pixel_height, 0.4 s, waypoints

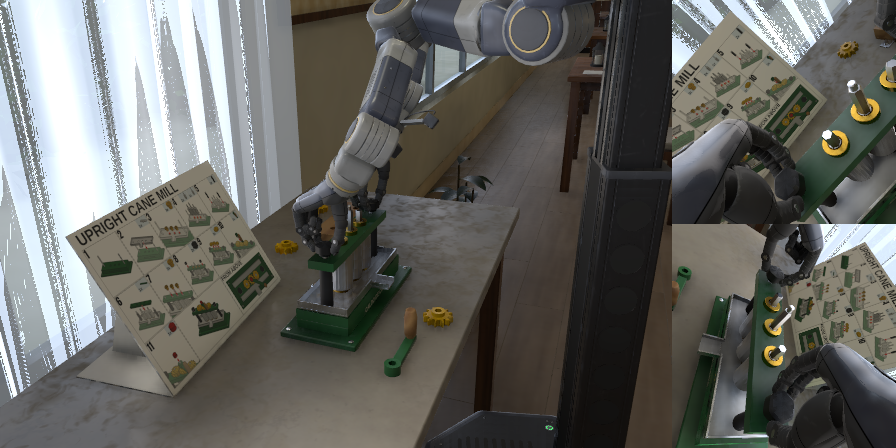R 59 448 1225, 1 100 0, -74 1 -67, 24, tips 13 27 124, 24 67 125, 6 66 125, -10 40 63, -21 39 57. L -35 446 1007, 0 100 -1, 79 0 -62, 24, tips 16 -27 124, 24 -66 125, 6 -66 125, -10 -40 63, -21 -39 57. Base. Camera 622, -1 37 93, 100 3 0

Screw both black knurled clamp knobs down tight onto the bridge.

R370200175500595501485t504519494i499491497m499490496r500500498l500501497 L324243176501595500485t501481494i499509498m500509496r500500497l500499497 B500500500
